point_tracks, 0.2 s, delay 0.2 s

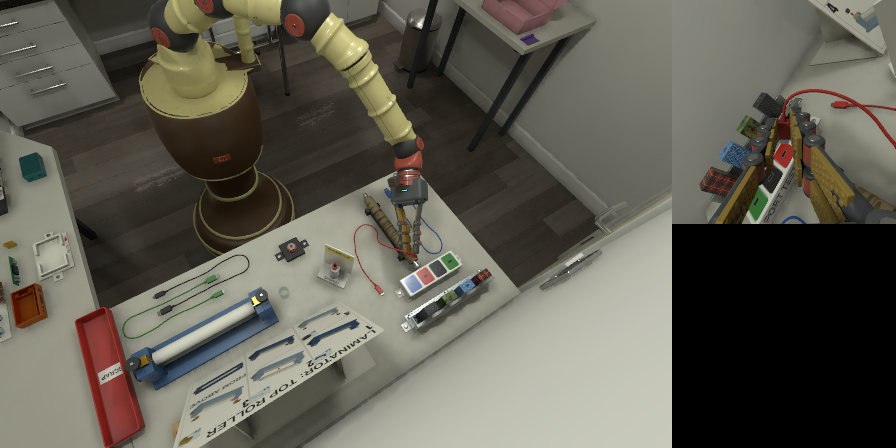R 200 62 910, 1 99 -12, -79 8 61, 15. Base. Camera 1757, 4 -47 -88
0: (408.4, 201.8, 0.925)
1: (415.8, 245.7, 0.900)
2: (403.8, 246.2, 0.921)
base: (0.000, 0.000, 0.000)

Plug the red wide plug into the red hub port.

0: (405.9, 203.1, 0.933)
1: (420.5, 244.8, 0.903)
2: (410.0, 246.9, 0.913)
